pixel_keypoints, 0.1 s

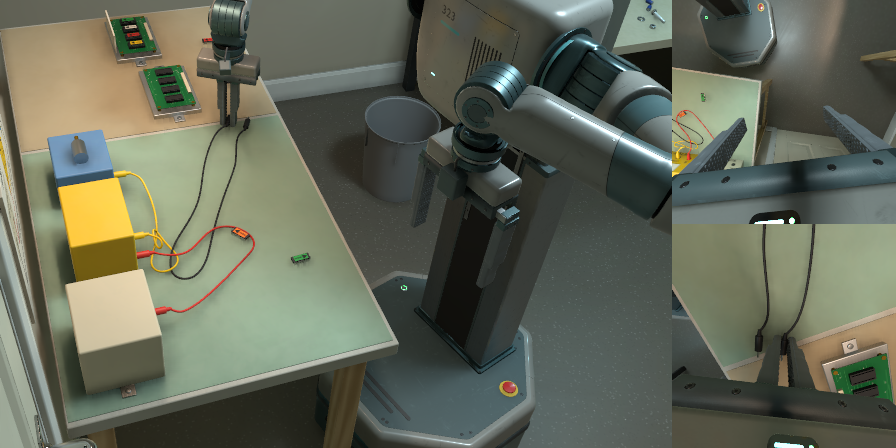R -243 -237 1885, -9 71 70, -99 -17 4, 12. L 163 32 1179, -9 71 70, 61 59 -52, 128. Base. Camera 1990, 9 -71 -70

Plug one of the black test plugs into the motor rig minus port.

R390259485394327486386327485 L630438500650581500579486500 B500500500
